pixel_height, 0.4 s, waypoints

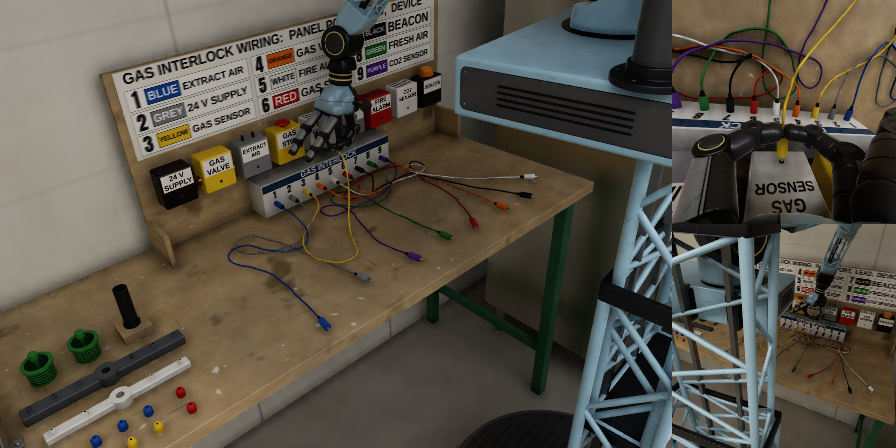R -54 622 1378, -15 99 -9, -70 -16 -70, 0, tips 0 -13 158, 30 125 156, 0 9 160, -30 124 157. Base. Camera 757, -5 53 85, 100 9 0

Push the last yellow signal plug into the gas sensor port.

R334148135500500500500t500503499i500501499m500496497r500500500 B500500500
